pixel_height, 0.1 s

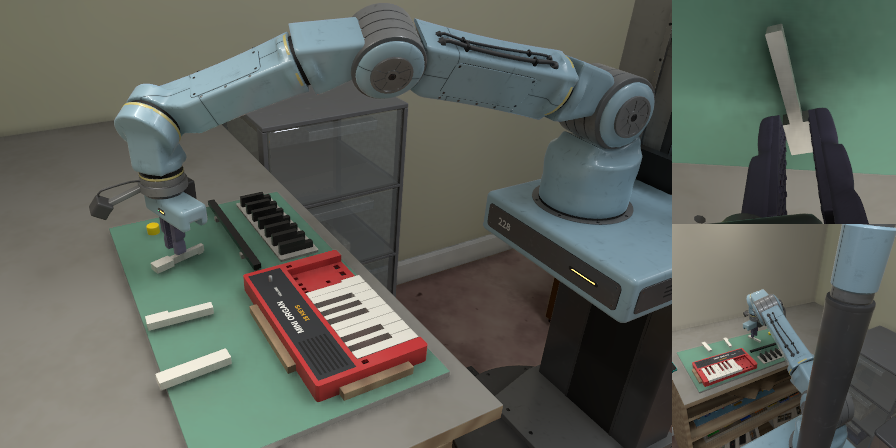R -250 466 766, 0 100 0, 71 0 -71, 14. Base. Camera 514, 0 49 87, 100 0 0

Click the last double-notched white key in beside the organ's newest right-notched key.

R172243044 B500500500
